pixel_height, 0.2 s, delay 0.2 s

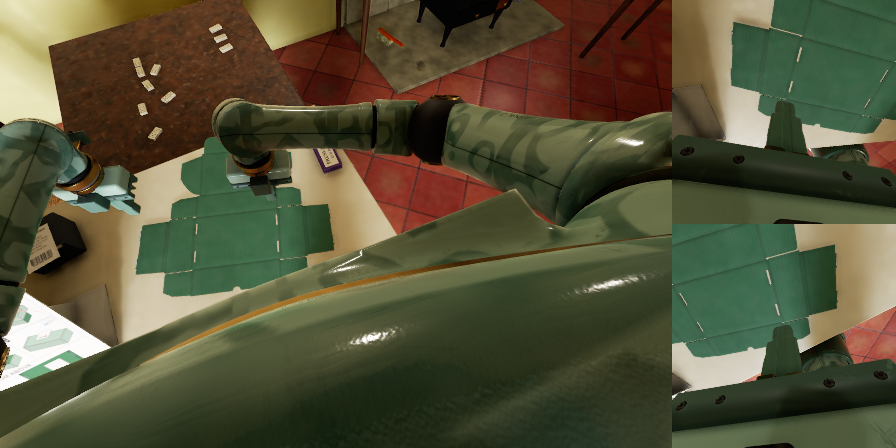R -142 550 299, 0 100 1, 99 0 13, 0. L -434 551 265, 1 100 0, 99 -1 13, 0. Base. Camera 779, 0 92 38, 100 0 0

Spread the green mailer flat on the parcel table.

R274202189500500500501 L143216188500500500501 B500500500
